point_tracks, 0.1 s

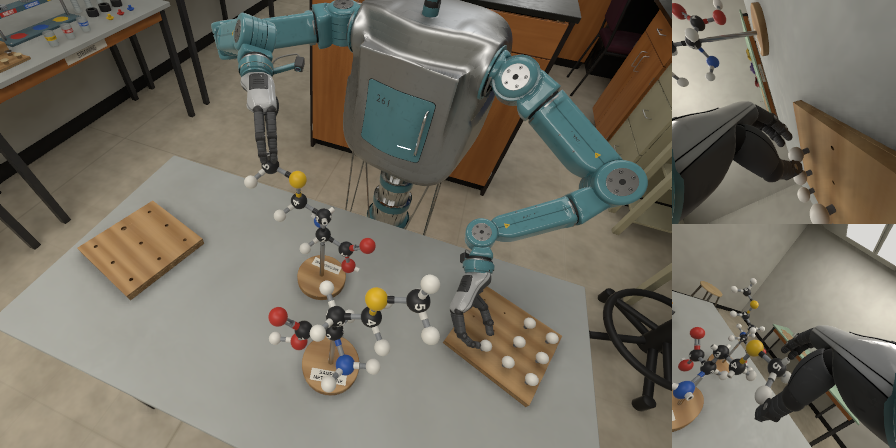R -128 -146 674, 2 89 45, 11 45 -89, 88, tips 15 -5 124, 24 98 125, 6 98 125. L 319 246 765, 43 90 0, 84 -39 38, 34, tips 15 -22 125, 24 -71 126, 6 -71 125. Base. Camera 779, 5 -64 -77
0: (262.0, 81.4, 0.619)
1: (270.5, 141.2, 0.722)
2: (267.3, 155.7, 0.626)
3: (0.015, -0.005, 0.124)
4: (0.024, 0.098, 0.125)
5: (0.006, 0.098, 0.125)
10: (456.7, 285.5, 0.765)
11: (488.2, 328.6, 0.775)
12: (471.5, 341.3, 0.755)
13: (0.015, -0.022, 0.125)
14: (0.024, -0.071, 0.126)
15: (0.006, -0.071, 0.125)
base: (0.000, 0.000, 0.000)

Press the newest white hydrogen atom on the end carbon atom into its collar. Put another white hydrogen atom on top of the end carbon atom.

0: (263.3, 90.3, 0.627)
1: (271.3, 148.3, 0.729)
2: (268.4, 163.6, 0.633)
10: (459.5, 290.8, 0.765)
11: (490.9, 333.8, 0.775)
12: (474.2, 346.6, 0.755)
13: (0.015, -0.021, 0.125)
